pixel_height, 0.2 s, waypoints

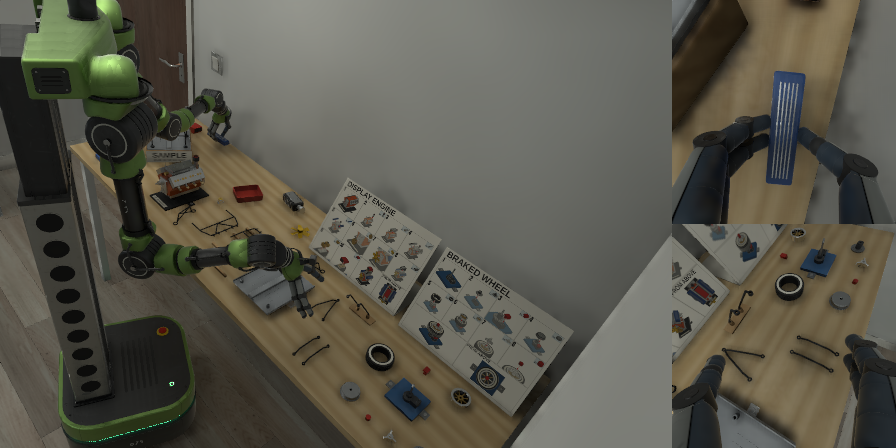R 96 993 971, 62 77 -16, -24 0 -97, 126, tips 0 -75 146, 12 74 147, -12 74 147. L -378 1091 2014, -13 98 12, 64 0 77, 26, tips 0 22 145, 12 -21 146, -12 -22 146. Base. Camera 1153, 10 60 80, 99 -16 0

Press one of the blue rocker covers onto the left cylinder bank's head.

R312294161500500500500t500500500i500500500m500500500 L221136079504514499485t500490497i500510497m500509498 B500500500
